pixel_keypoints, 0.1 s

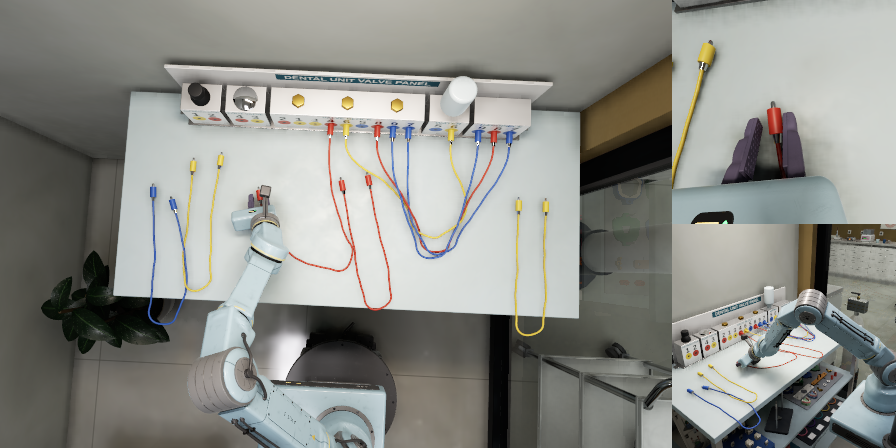R -182 -67 1260, -14 -70 70, 98 -17 2, 25. Base. Camera 1264, 0 -9 -100

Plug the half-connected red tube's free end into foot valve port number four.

R429509500423460500431457500 B500500500
